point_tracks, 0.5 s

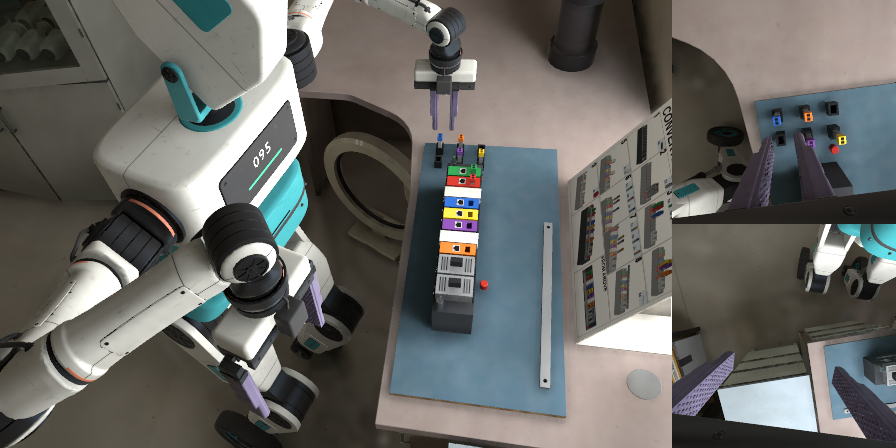R -62 176 797, 12 61 78, 48 -73 50, 128. L 251 -235 1440, 12 62 78, 98 6 -20, 27. Base. Camera 1138, -11 -61 -78
0: (268.0, 313.3, 0.703)
1: (255.6, 409.7, 0.761)
2: (315.0, 313.8, 0.834)
10: (443.8, 81.2, 1.346)
11: (453.0, 122.5, 1.435)
12: (432.6, 121.9, 1.444)
base: (0.000, 0.000, 0.000)

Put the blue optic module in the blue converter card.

0: (268.5, 313.9, 0.704)
1: (255.9, 410.3, 0.761)
2: (315.4, 314.3, 0.834)
10: (440.9, 85.0, 1.379)
11: (449.8, 124.9, 1.469)
12: (429.9, 124.3, 1.478)
